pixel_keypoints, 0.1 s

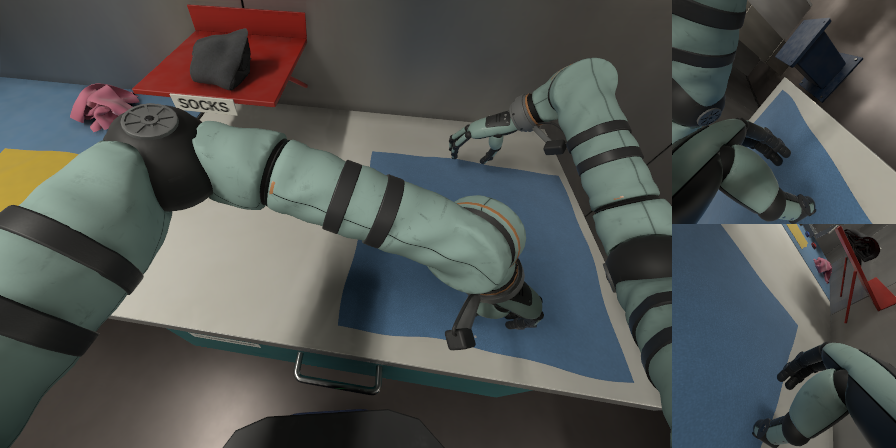R 289 -146 611, 4 46 89, -94 -27 19, 46, tips 13 10 104, 18 68 105, 4 69 105. L 220 135 403, -1 55 84, -99 -10 5, 46, tips 13 -10 105, 17 -68 105, 3 -69 105. Base. Head -3 42. Camera 1287, 1 -59 -81

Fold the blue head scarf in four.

R657331498649403498615393500t500500500i500500500m500500500 L703594502627635502677643500t500500500i500500500m500501500 B500500500 E500500
